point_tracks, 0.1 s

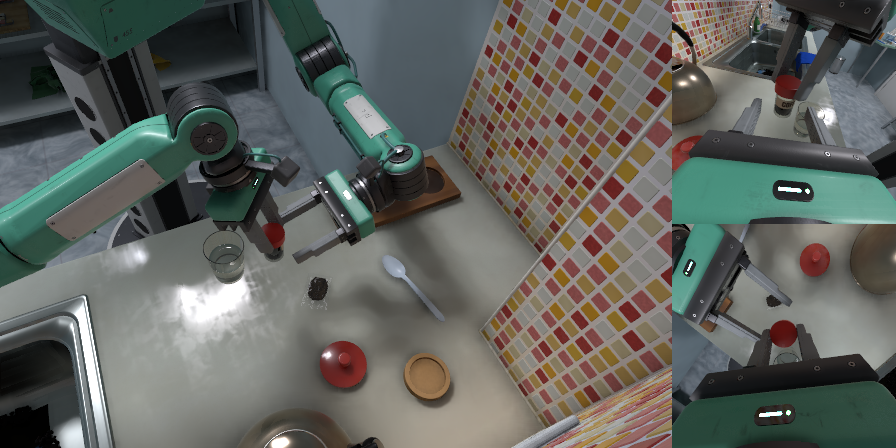R -98 14 682, 27 63 73, -26 77 -58, 37. L -70 21 713, -86 50 -11, -48 -73 48, 65. Base. Camera 755, 7 -58 -81
0: (234.2, 174.8, 0.594)
1: (275.1, 217.5, 0.698)
2: (262.0, 247.5, 0.665)
10: (356.1, 198.3, 0.726)
11: (278.4, 216.5, 0.734)
12: (302.1, 257.1, 0.693)
base: (0.000, 0.000, 0.000)

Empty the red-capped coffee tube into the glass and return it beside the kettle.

0: (234.0, 174.9, 0.594)
1: (271.0, 226.7, 0.688)
2: (266.1, 237.9, 0.675)
10: (343.0, 205.2, 0.725)
11: (265.4, 223.3, 0.733)
12: (288.4, 264.4, 0.692)
